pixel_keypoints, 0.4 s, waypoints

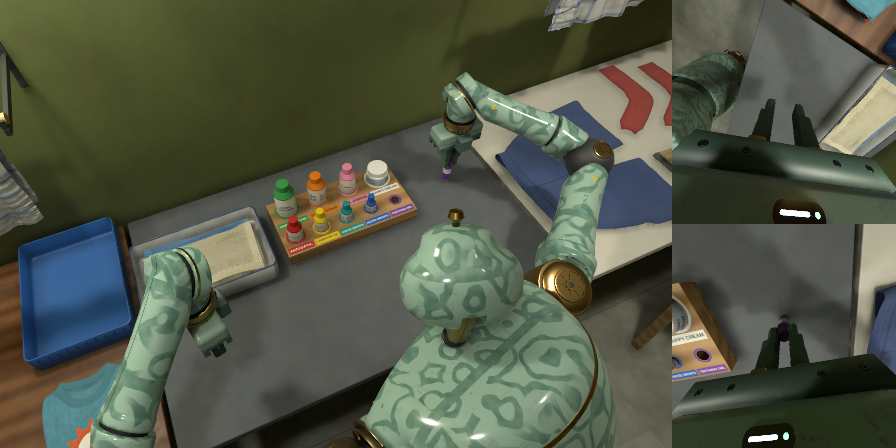R 276 -156 1222, 3 55 83, 91 -35 20, 14. L -204 197 835, 4 60 80, -59 -63 50, 25. Base. Camera 967, -4 -60 -80

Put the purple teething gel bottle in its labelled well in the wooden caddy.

R619339477605396480615391479 L359624500 B500500500
